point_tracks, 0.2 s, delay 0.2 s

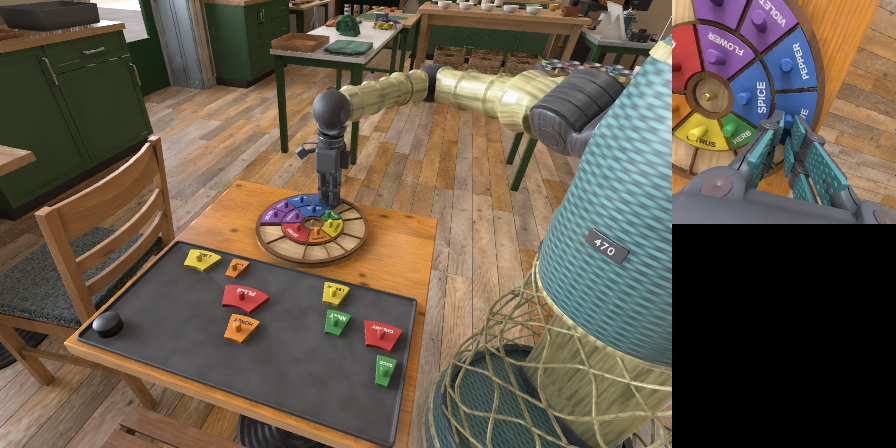R -17 -75 933, -3 79 61, 25 -58 77, 12. Base. Camera 1299, 3 -79 -61
0: (329.6, 153.5, 0.860)
1: (327.0, 198.0, 0.921)
2: (330.2, 191.7, 0.946)
base: (0.000, 0.000, 0.000)

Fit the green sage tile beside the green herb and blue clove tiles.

0: (329.7, 152.7, 0.859)
1: (326.3, 198.8, 0.914)
2: (331.1, 189.6, 0.950)
